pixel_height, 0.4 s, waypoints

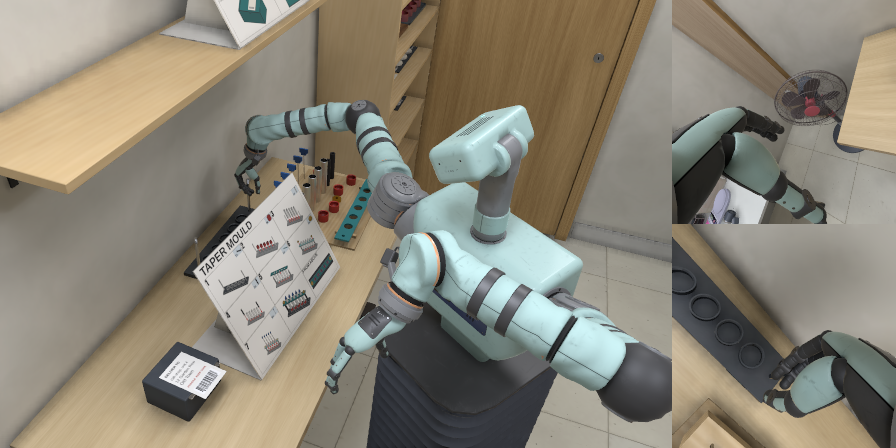R -194 964 1389, 36 93 -12, -88 38 27, 12, tips 13 27 104, 18 52 105, 3 51 105. L 67 691 549, 0 100 0, 81 0 58, 81, tips 13 10 103, 18 -89 104, 3 -90 105. Base. Camera 1067, 3 61 79, 100 -5 0

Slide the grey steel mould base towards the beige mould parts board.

R263178102501503499500t500500500i500500500m497499500 L358365376500500500500 B500500500
